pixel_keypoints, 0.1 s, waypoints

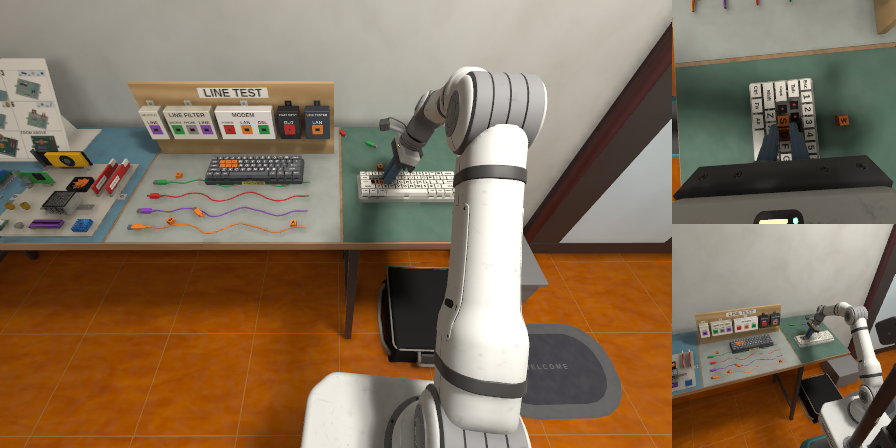R 150 -136 888, -36 61 71, 0 -76 65, 15. Base. Camera 635, 0 -65 -76

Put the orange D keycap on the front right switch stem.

R572381502551434505550425498
